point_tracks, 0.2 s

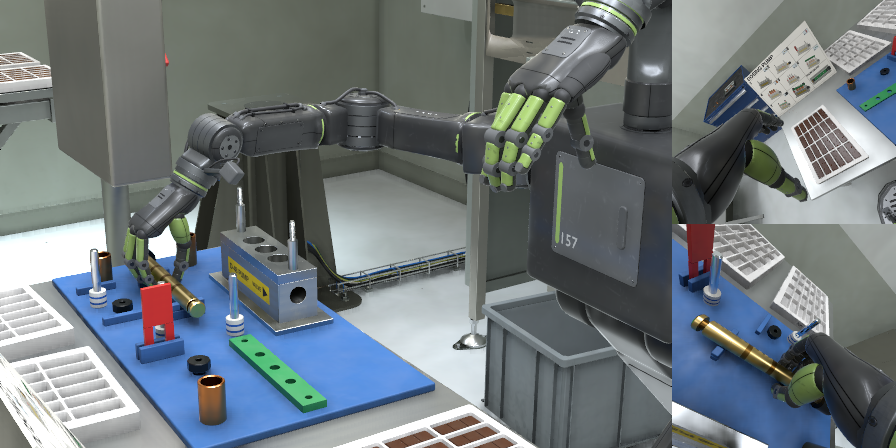R -260 80 1607, 2 95 32, -87 17 -46, 24, tips 15 26 125, 21 65 126, 4 65 126, -12 66 122, -28 69 109. L 199 -57 1041, 1 95 32, 87 -17 46, 96, tips 15 12 123, 21 -106 124, 4 -106 125, -13 -107 122, -28 -104 102. Base. Camera 625, -1 -95 -32
0: (155.5, 199.9, 1.569)
1: (175.5, 273.4, 1.617)
2: (147.7, 279.2, 1.597)
3: (0.015, 0.026, 0.125)
4: (0.021, 0.065, 0.126)
5: (0.004, 0.065, 0.126)
6: (-0.012, 0.066, 0.122)
7: (-0.028, 0.069, 0.109)
10: (545.5, 40.9, 1.003)
11: (585.1, 156.3, 1.068)
12: (491.3, 173.3, 1.014)
13: (0.015, 0.012, 0.123)
14: (0.021, -0.106, 0.124)
15: (0.004, -0.106, 0.125)
16: (-0.013, -0.107, 0.122)
17: (-0.028, -0.104, 0.102)
base: (0.000, 0.000, 0.000)

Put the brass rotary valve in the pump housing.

0: (155.6, 199.9, 1.569)
1: (173.5, 273.9, 1.616)
2: (150.0, 278.8, 1.599)
3: (0.015, 0.032, 0.125)
4: (0.021, 0.063, 0.126)
5: (0.004, 0.064, 0.126)
6: (-0.012, 0.061, 0.122)
7: (-0.028, 0.064, 0.109)
10: (545.5, 41.0, 1.002)
11: (585.1, 156.3, 1.068)
12: (491.2, 173.4, 1.014)
